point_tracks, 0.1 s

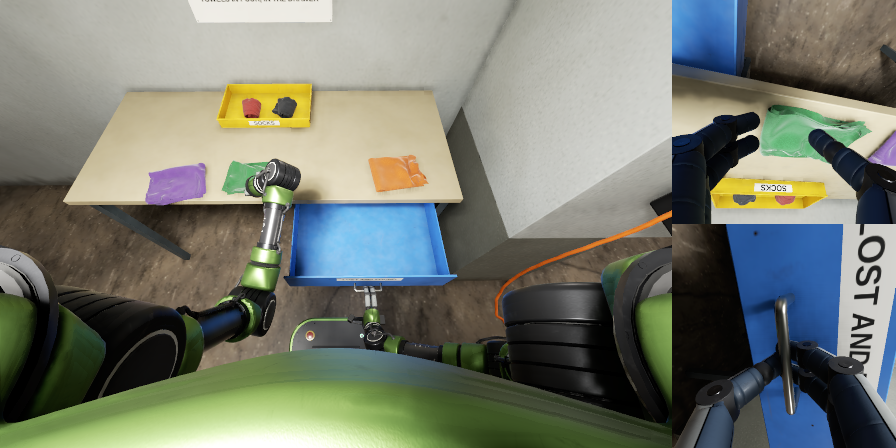R 124 252 934, -1 -74 67, 0 -67 -74, 0, tips 0 -4 144, 12 2 146, -12 2 146. L -244 -108 853, -15 4 99, -98 13 -15, 43, tips 0 31 145, 12 -30 146, -12 -29 147. Base. Head 0 63. Camera 1644, 0 -45 -89
0: (370.7, 320.2, 0.854)
1: (367.1, 289.9, 0.942)
2: (367.6, 287.4, 0.927)
3: (0.000, -0.004, 0.144)
4: (0.012, 0.002, 0.146)
5: (-0.012, 0.002, 0.146)
10: (260.0, 185.4, 0.735)
11: (256.1, 193.1, 0.848)
12: (274.6, 191.1, 0.858)
13: (0.000, 0.031, 0.145)
14: (0.012, -0.030, 0.146)
15: (-0.012, -0.029, 0.147)
base: (0.000, 0.000, 0.000)
head: (0.000, 1.100)

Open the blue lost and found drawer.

0: (371.1, 325.2, 0.847)
1: (367.5, 294.2, 0.935)
2: (368.0, 291.7, 0.920)
3: (0.000, 0.008, 0.138)
4: (0.012, -0.018, 0.134)
5: (-0.012, -0.018, 0.134)
10: (259.9, 185.5, 0.734)
11: (256.0, 193.2, 0.848)
12: (274.5, 191.1, 0.857)
15: (-0.012, -0.030, 0.147)
head: (0.001, 1.099)
